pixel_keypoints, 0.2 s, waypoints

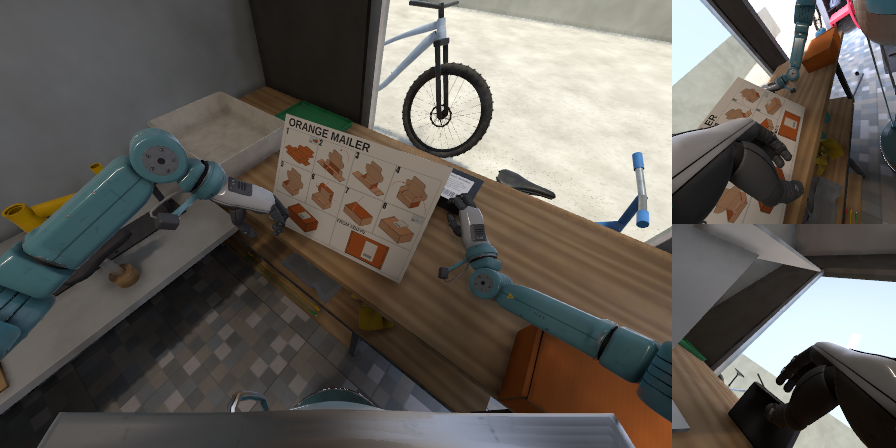R 316 -38 687, -2 -39 92, -1 -92 -39, 29, tips 15 25 124, 21 69 125, 4 69 125. L -148 14 521, 0 61 79, -97 18 -14, 31, tips 15 -24 125, 21 -70 125, 4 -70 125. Base. Head 0 52. Camera 596, 0 -62 -79

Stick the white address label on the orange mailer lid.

R637497514612482510615462515t500500500i500500500m500500500 L412446500413512499441505501t500500500i500500500m499500500 B500500500
